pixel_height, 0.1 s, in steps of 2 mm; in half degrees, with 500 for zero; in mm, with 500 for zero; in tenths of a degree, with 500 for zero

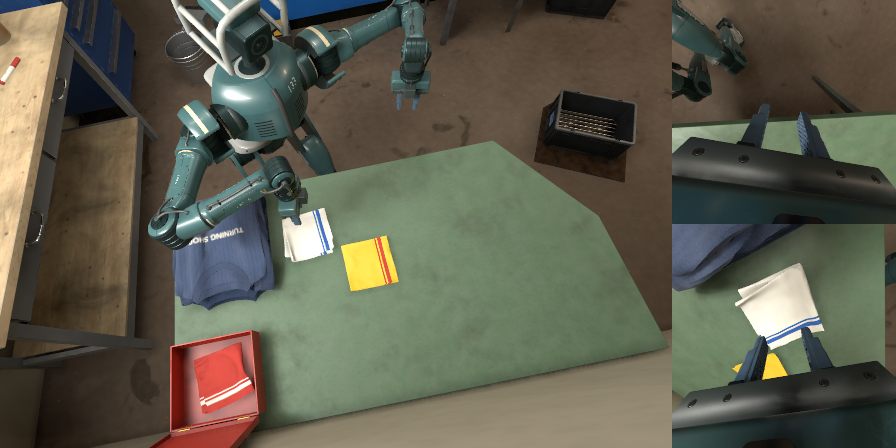R -184 900 412, 3 100 -6, -1 7 100, 46. L 158 890 778, 1 100 0, 99 -1 -11, 38. Base. Camera 1843, -7 92 38, 100 8 0

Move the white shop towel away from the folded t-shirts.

R299208465499491501503 L406104476 B500500500
